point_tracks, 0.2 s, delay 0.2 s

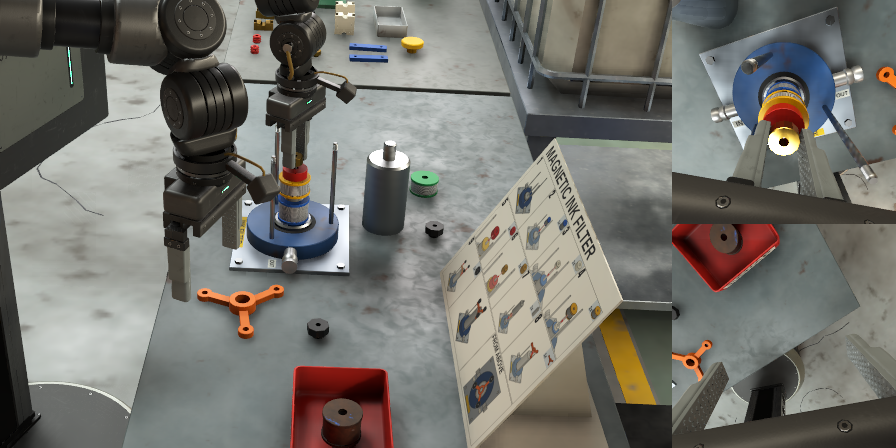R -151 46 1168, -5 85 53, -38 47 -80, 110. L -68 -113 1658, -5 85 53, -51 44 -74, 26. Base. Camera 947, 5 -85 -53
0: (204.5, 172.6, 1.104)
1: (231.9, 235.3, 1.219)
2: (178.3, 291.3, 1.116)
10: (295.8, 89.2, 1.595)
11: (286.4, 160.8, 1.641)
12: (301.4, 150.0, 1.676)
base: (0.000, 0.000, 0.000)

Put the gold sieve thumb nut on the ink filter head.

0: (204.7, 172.9, 1.104)
1: (232.0, 235.5, 1.219)
2: (178.4, 291.6, 1.116)
10: (295.9, 91.6, 1.597)
11: (290.7, 159.9, 1.653)
12: (297.2, 155.2, 1.668)
